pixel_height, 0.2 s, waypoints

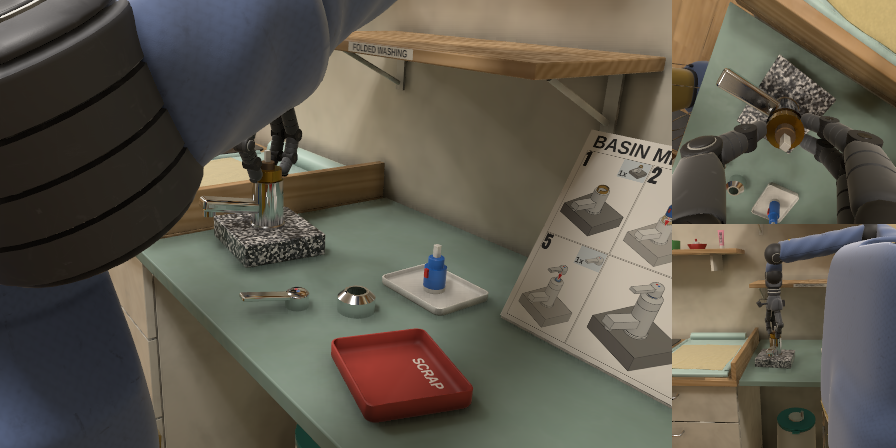R -113 288 1097, 0 100 0, 50 1 87, 41, tips 0 -33 176, 15 31 178, -15 31 177. Camera 439, 1 34 94, 100 -3 0

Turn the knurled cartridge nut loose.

R266167150500500500485t500513497i500491498m500491498
